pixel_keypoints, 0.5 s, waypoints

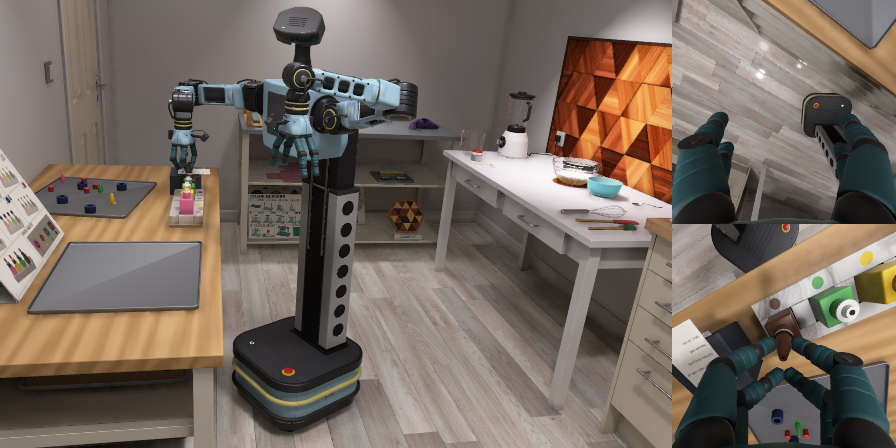R -521 -195 1982, -7 94 34, -23 31 -92, 13, tips 18 -15 130, 19 14 130, -19 7 127, -19 -7 127. L -107 -148 1471, -7 94 34, -65 -30 70, 112, tips 19 66 131, 19 -66 131, -19 -66 131, -19 66 131. Base. Camera 1482, 7 -94 -33

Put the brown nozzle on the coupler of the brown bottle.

R348363501350413498347416504t500507497i500489496m500498499r500503498 L460342500442403500473421500 B500500500
